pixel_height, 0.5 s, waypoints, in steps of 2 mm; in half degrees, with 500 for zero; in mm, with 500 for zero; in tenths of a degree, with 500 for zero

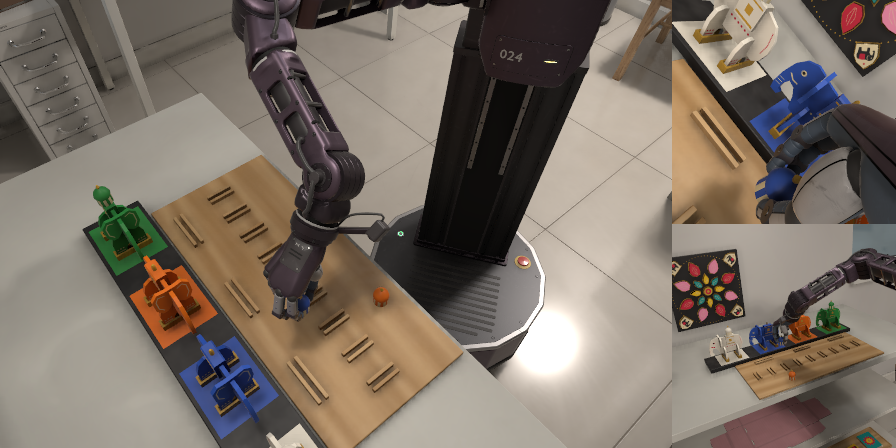R -55 654 368, 0 100 0, -60 0 -80, 18, tips 12 23 104, 20 53 105, 5 55 105, -8 35 50, -18 34 46. Base. Camera 1536, -1 79 62, 100 1 0

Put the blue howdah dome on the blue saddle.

R229325471501505500485t501504499i499497499m500499500r500500500l501500501 B500500500
